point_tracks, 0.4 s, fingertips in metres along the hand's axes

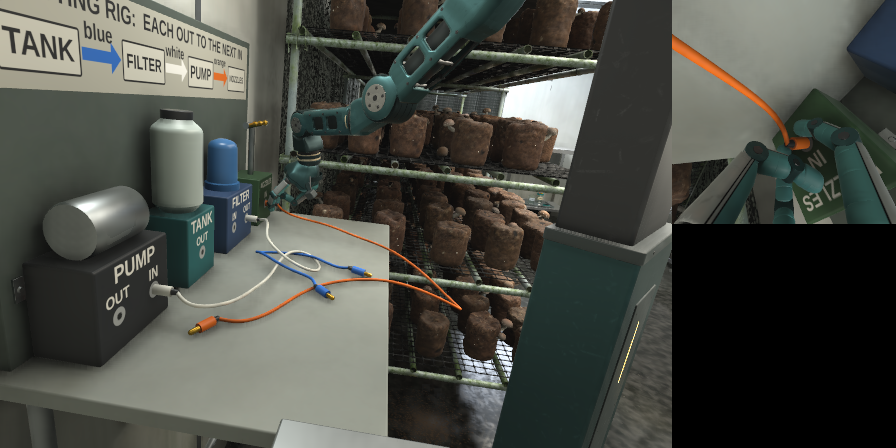R -157 -47 1122, -60 69 40, -78 -61 -13, 33, tips 0 30 106, 19 11 152, -19 11 152. Base. Camera 333, 9 -95 -28
0: (302.6, 173.1, 1.075)
1: (285.1, 211.6, 1.126)
2: (269.6, 199.7, 1.119)
3 thumb: (0.000, 0.030, 0.106)
4 index: (0.019, 0.011, 0.152)
5 middle: (-0.019, 0.011, 0.152)
base: (0.000, 0.000, 0.000)

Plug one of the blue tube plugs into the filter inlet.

0: (306.5, 166.4, 1.068)
1: (288.2, 205.5, 1.117)
2: (272.5, 193.7, 1.108)
3 thumb: (0.000, 0.029, 0.106)
